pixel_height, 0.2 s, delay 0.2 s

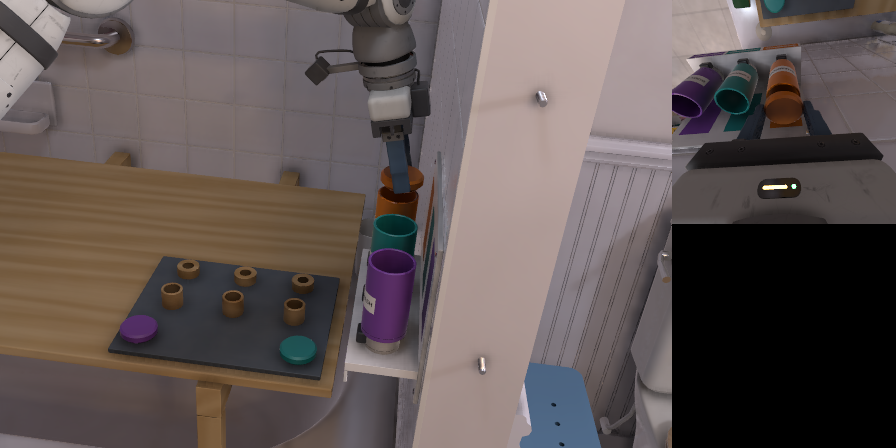R 114 407 841, 24 97 -3, 12 0 99, 54. Base. Camera 735, 4 50 86, 100 -7 0

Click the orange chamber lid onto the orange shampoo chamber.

R400174324500500500491 B500500500
